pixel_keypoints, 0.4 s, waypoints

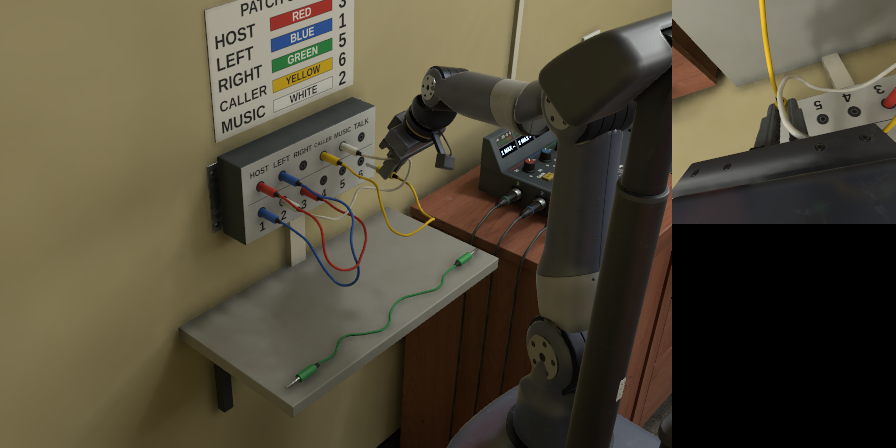R 97 -99 1571, -37 53 76, -69 39 -61, 13. Camera 953, 0 -85 -53

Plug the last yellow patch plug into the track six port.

R575352506550409503542415509
